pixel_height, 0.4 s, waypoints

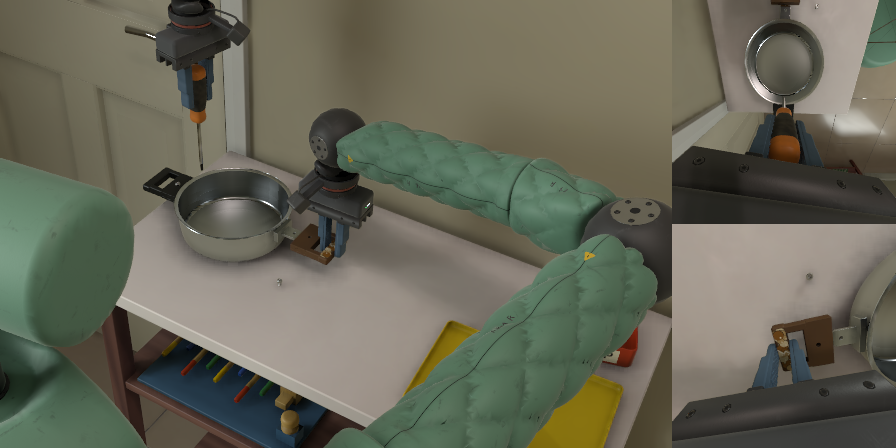R 33 920 1095, 0 100 0, -87 0 49, 17. L -192 724 1222, 0 100 0, -67 0 -75, 28. Base. Camera 972, 3 62 78, 100 -4 0

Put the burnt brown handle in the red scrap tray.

R419251081500498500484 L196095249500500500472 B500500500
